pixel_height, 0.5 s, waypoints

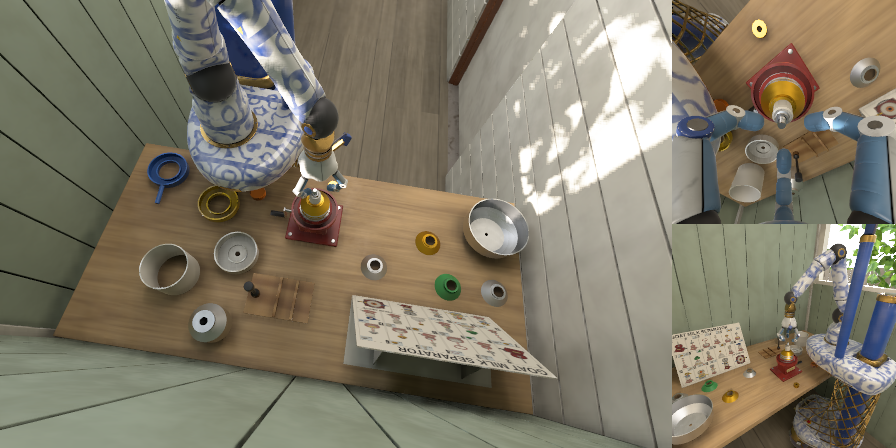R -4 701 402, 0 100 0, 24 0 -97, 48, tips 0 -32 134, 28 16 133, -27 16 133. Base. Camera 942, 6 92 39, 100 -6 0

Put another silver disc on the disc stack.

R317185241500500500501t500499500i500500500m500500500 B474541500
